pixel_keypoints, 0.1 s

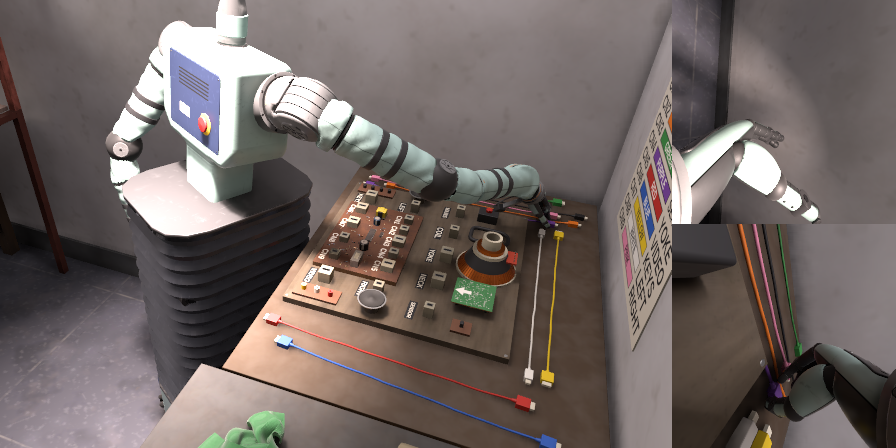R 555 -9 1471, 52 80 29, 37 -52 77, 12, tips 12 22 104, 13 57 105, 5 37 63. L -421 -38 1734, 74 -59 31, 20 -24 -95, 81, tips 13 10 103, 18 -89 104, 3 -90 105. Base. Camera 1613, 4 -82 -56

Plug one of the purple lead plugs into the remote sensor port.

R689439502707501499708490503t500500500i499501500m500500500 L332515500364474500365486500t500500500i500500500m500500500 B500500500
